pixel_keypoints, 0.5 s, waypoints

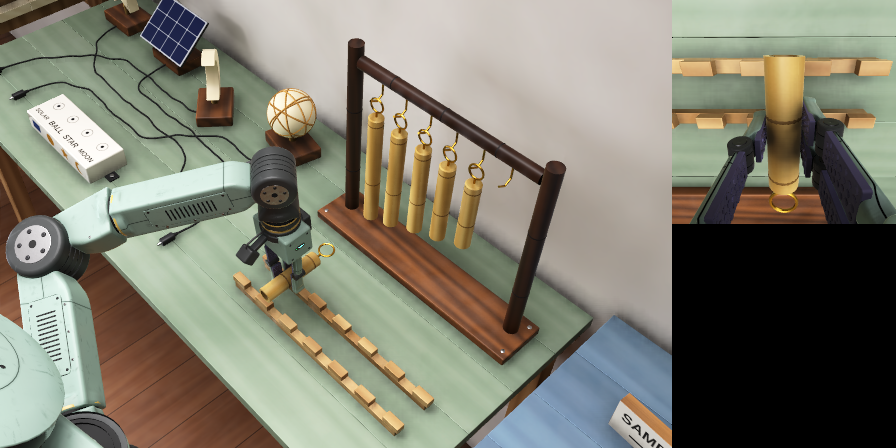R -78 90 1349, 5 64 76, -67 -54 51, 26. Camera 1141, 0 -68 -73

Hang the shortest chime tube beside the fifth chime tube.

R447491439483548451468528450
